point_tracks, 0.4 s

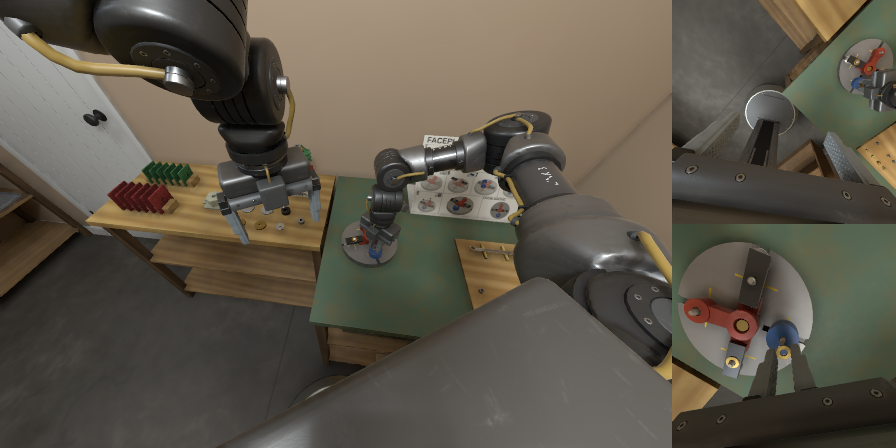R 127 70 725, 0 65 76, 73 52 -45, 18. L -93 0 376, 0 66 76, 92 -30 26, 110. Base. Camera 673, 0 -65 -76
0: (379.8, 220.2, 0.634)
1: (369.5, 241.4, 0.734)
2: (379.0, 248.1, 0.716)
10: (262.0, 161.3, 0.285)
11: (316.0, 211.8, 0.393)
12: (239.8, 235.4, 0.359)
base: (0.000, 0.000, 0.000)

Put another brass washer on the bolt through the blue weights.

0: (381.0, 219.9, 0.640)
1: (372.8, 242.5, 0.735)
2: (377.8, 246.1, 0.726)
10: (262.4, 161.3, 0.285)
11: (316.3, 211.8, 0.393)
12: (240.1, 235.4, 0.358)
